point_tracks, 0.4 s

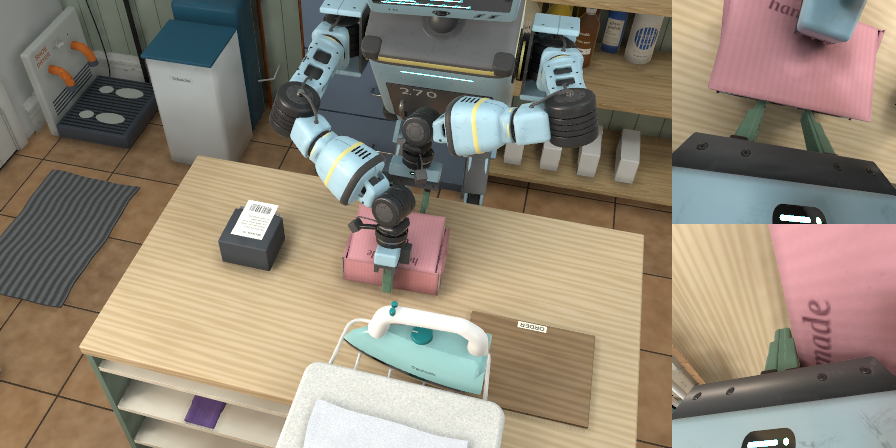R 113 136 1687, -3 84 55, 25 -52 81, 0. L 166 -32 1742, -8 85 52, -97 -19 15, 50. Base. Camera 1363, -4 -68 -73
0: (389.9, 240.1, 1.622)
1: (385.4, 287.7, 1.679)
2: (387.2, 282.3, 1.695)
10: (415.5, 162.2, 1.679)
11: (393.0, 206.2, 1.747)
12: (423.5, 212.0, 1.737)
base: (0.000, 0.000, 0.000)

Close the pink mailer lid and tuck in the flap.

0: (389.7, 243.7, 1.629)
1: (385.1, 291.3, 1.685)
2: (386.9, 286.0, 1.701)
10: (414.6, 148.3, 1.686)
11: (393.0, 197.3, 1.736)
12: (423.9, 201.9, 1.723)
